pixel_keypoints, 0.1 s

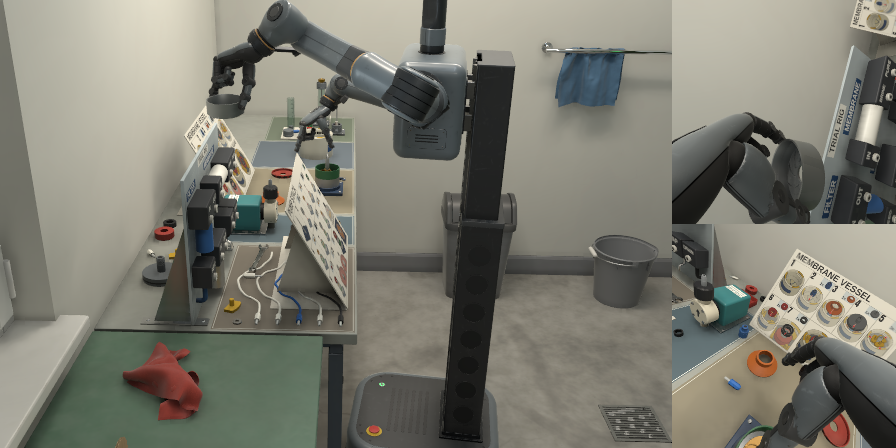R -74 -259 2471, 6 97 23, -99 9 -14, 71, tips 17 -13 122, 29 105 124, 6 44 75, -13 41 67. L -247 -281 1671, -29 96 7, 85 29 -44, 51, tips 17 -2 124, 28 -95 125, 6 -45 63, -14 -43 56. Base. Camera 949, 1 -91 -41

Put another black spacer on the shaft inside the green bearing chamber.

R462331487477385486452387486t500500500i500500500m500500500r500500500 L405234500400316502381308498t503476500i498522500m500500500r500500500 B500500500
